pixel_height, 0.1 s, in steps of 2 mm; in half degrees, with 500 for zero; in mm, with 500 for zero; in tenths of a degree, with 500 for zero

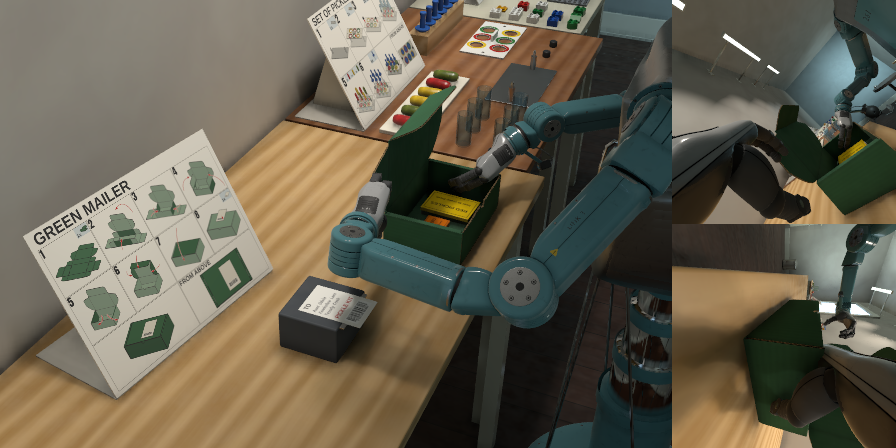R 256 1025 1691, -71 64 30, -45 -8 -89, 3, tips 12 35 124, 22 52 125, 4 55 125. L 76 903 1389, 14 71 69, -15 71 -69, 62, tips 15 -8 124, 21 -85 125, 4 -86 125. Base. Camera 1912, 0 55 83, 100 0 0

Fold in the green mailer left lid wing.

R457189436501499499497t506529487i497481490m501491495 L365216497495497501480t500488500i500512500m500511500
